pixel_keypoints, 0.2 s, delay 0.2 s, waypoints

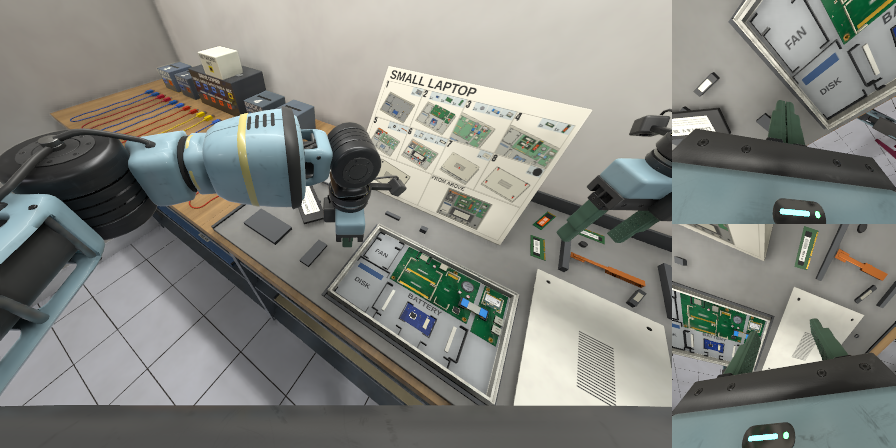R 404 14 368, 1 65 76, 100 2 -3, 70. L 24 35 496, 1 63 78, 0 78 -63, 0. Base. Head 0 50. Camera 474, 0 -64 -77

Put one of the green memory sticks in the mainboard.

R839418498726511499784513499 L512463502510531496510516505 B500500570
